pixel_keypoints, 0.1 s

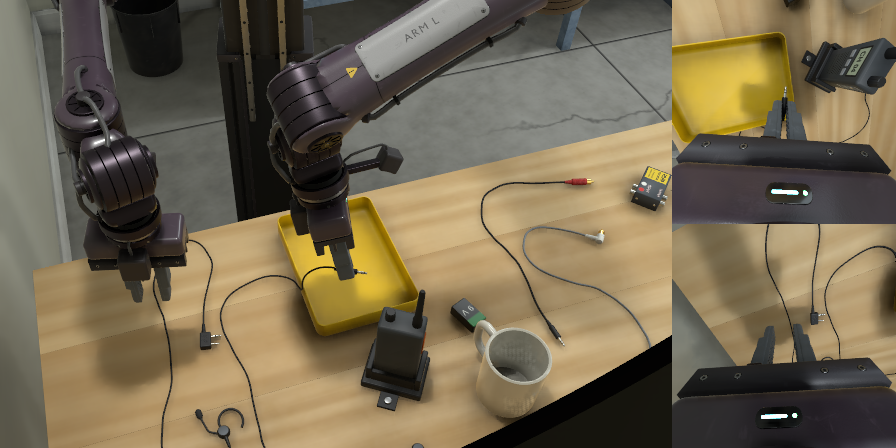R -234 84 951, -1 66 75, 100 -4 6, 24. L 11 55 975, 21 76 62, 8 61 -79, 6. Base. Camera 1668, 2 -66 -75

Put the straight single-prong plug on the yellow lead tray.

R298505500298598500333596500 L502427517516534529513519523 B500500500
